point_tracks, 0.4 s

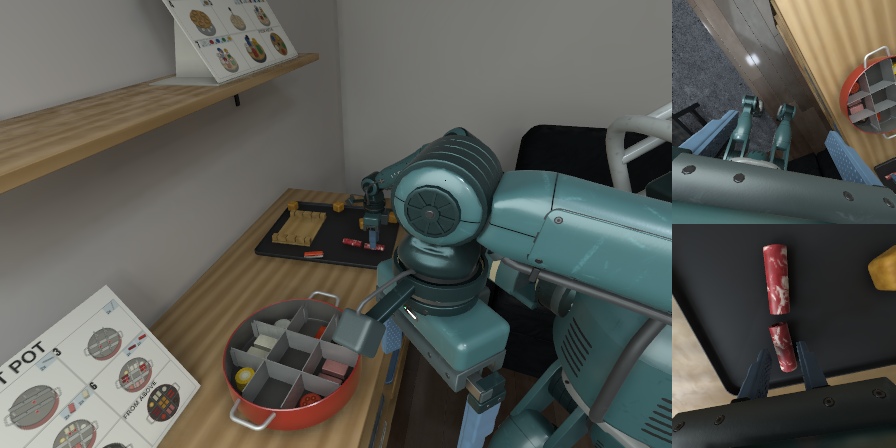R 126 57 1218, 6 85 52, 29 -51 81, 33. L 87 155 358, 6 85 52, -44 -44 78, 110. Base. Camera 725, -6 -85 -52
0: (373.3, 208.5, 1.156)
1: (371.7, 244.8, 1.197)
2: (375.0, 235.9, 1.240)
10: (435.4, 288.5, 0.296)
11: (388.3, 336.9, 0.409)
12: (474.3, 444.3, 0.307)
base: (0.000, 0.000, 0.000)

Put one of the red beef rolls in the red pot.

0: (373.2, 213.7, 1.165)
1: (371.6, 249.6, 1.206)
2: (374.9, 240.6, 1.249)
